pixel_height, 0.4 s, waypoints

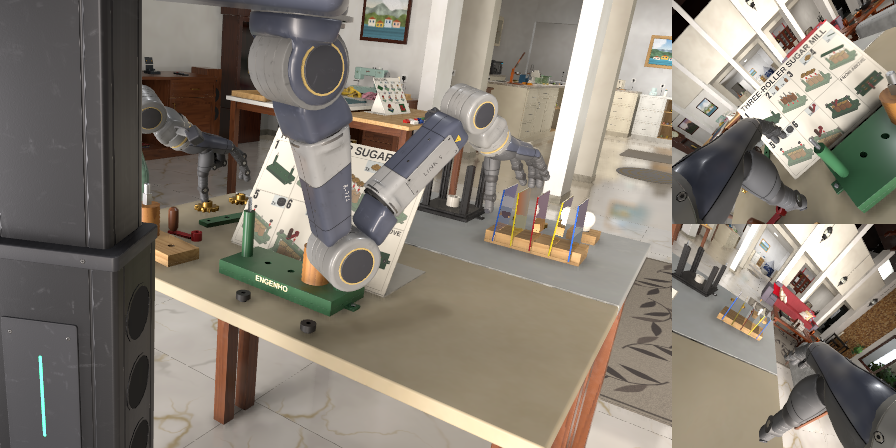R 344 235 1045, 28 94 20, 71 -34 62, 96, tips 15 -12 123, 21 106 124, 4 106 125, -13 107 122, -28 104 102. L -200 303 1165, 20 94 28, -65 34 -68, 88, tips 15 5 125, 24 -98 125, 7 -98 125, -10 -40 66, -22 -39 59. Base. Camera 479, 3 30 95, 99 -10 0

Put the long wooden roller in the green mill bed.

R507192244500500500500 L169166186493499516500t500500500i500500500m500500500l500500500 B500500500
